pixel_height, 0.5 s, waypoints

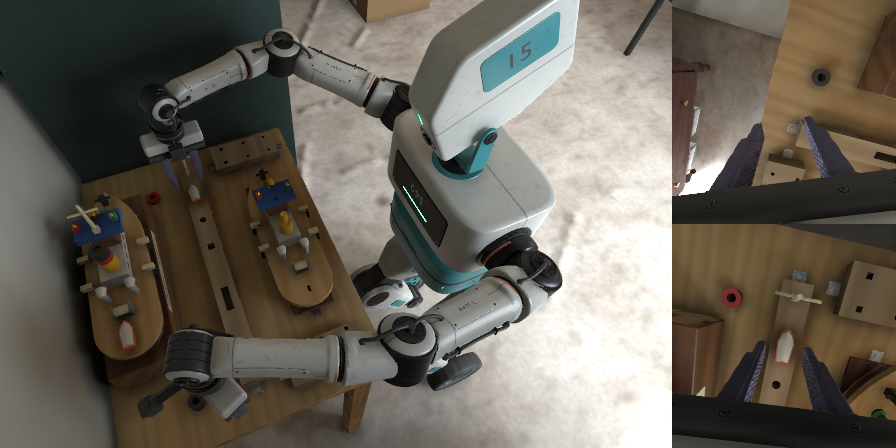R -374 911 722, -4 100 2, 90 3 44, 50. L -195 874 185, 0 100 0, -73 0 69, 56. Base. Camera 1011, 0 84 54, 100 0 0

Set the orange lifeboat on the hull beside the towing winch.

R190184076498507496500 L228397137 B500500500
